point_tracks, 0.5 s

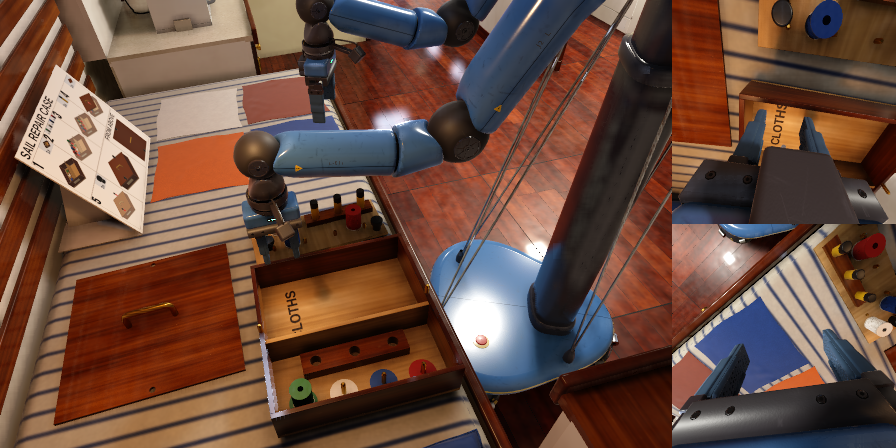R -27 -275 1066, 7 71 70, -21 70 -69, 94. L -105 53 872, 8 72 69, 97 -21 11, 45. Base. Camera 1484, -7 -71 -70
0: (318.6, 54.2, 0.982)
1: (328.7, 92.1, 1.105)
2: (317.6, 117.6, 1.026)
10: (268.6, 203.6, 0.789)
11: (296.5, 247.3, 0.875)
12: (262.9, 254.7, 0.868)
base: (0.000, 0.000, 0.000)

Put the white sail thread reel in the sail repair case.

10: (262.3, 171.2, 0.860)
11: (288.5, 214.3, 0.947)
12: (257.4, 220.9, 0.940)
